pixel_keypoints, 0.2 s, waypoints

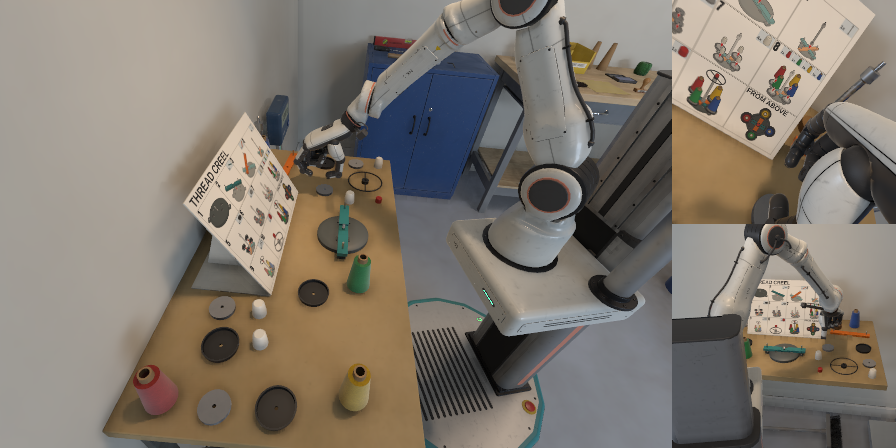R -54 -151 1059, -8 77 64, -99 -14 5, 22, tips 24 36 155, 24 97 156, 9 61 105, -14 57 94, -30 55 85. Base. Camera 666, 8 -74 -66

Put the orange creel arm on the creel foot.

R475367540481419538466415539t500499500i499500500m500500500r500500499l500500500 B500500500
